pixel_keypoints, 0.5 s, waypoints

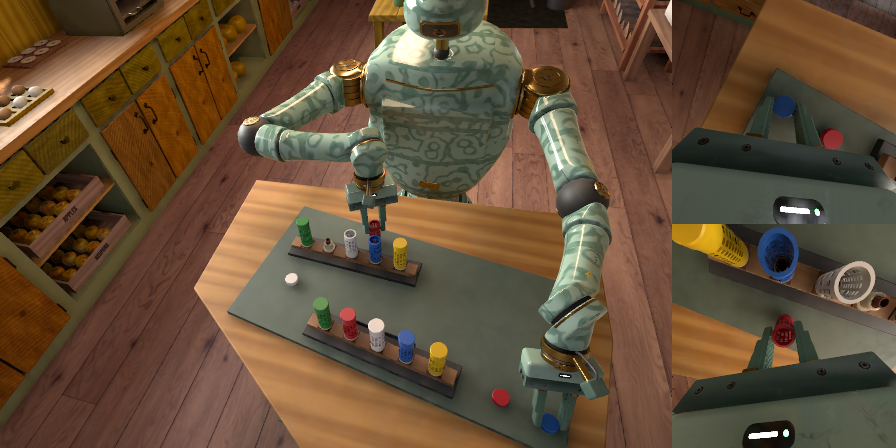R 92 6 986, 13 78 61, -98 19 -3, 28. L 365 332 701, 0 95 31, -98 -7 21, 29. Base. Camera 808, -11 -67 -74

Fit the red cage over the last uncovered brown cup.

R532426478545488480528493480 L724689481699777480725783483 B500500500
